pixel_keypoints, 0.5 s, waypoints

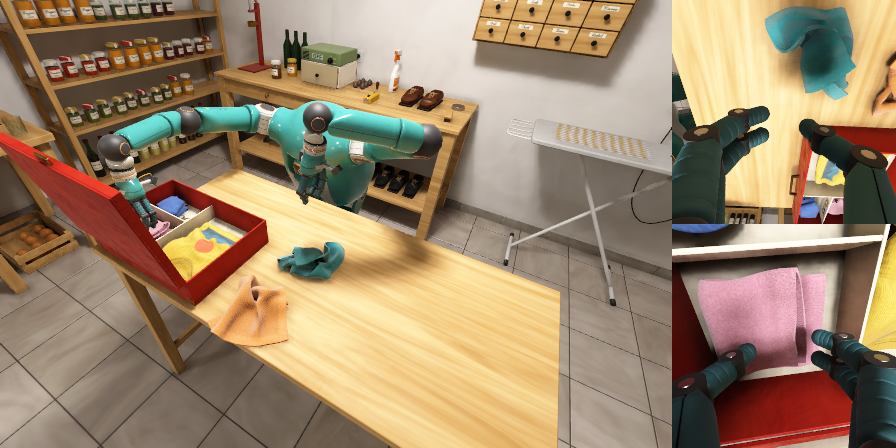R -597 -6 973, -1 85 53, 86 28 -44, 53, tips 0 -36 145, 12 34 147, -12 34 147. L -75 -82 914, -13 74 66, -50 53 -68, 28, tips 0 23 145, 12 -22 147, -12 -22 146. Base. Camera 714, 5 -78 -63

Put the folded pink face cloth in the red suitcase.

R291435495294482497310495497i500501500m500500500 L477403500468463497479450503t500501500i500499500m500500500 B500500500
